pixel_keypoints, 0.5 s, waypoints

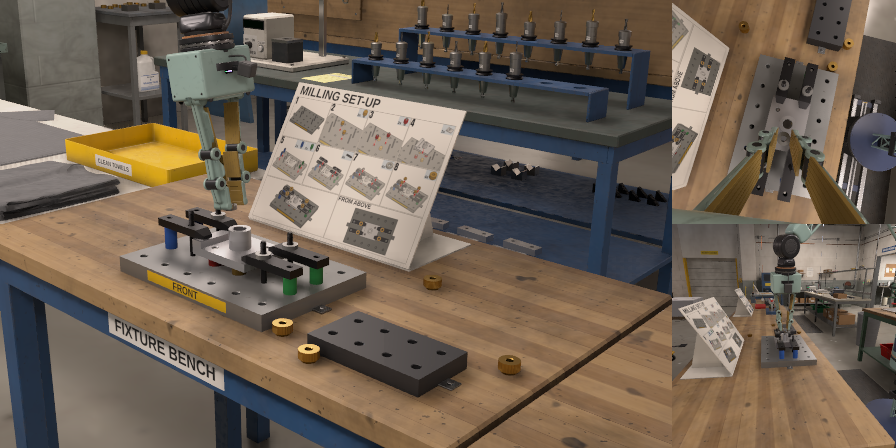R -180 -52 1529, 12 97 20, -60 23 -77, 24. Camera 1436, 1 -95 -32

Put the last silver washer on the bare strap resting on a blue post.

R344341508359444503351448516
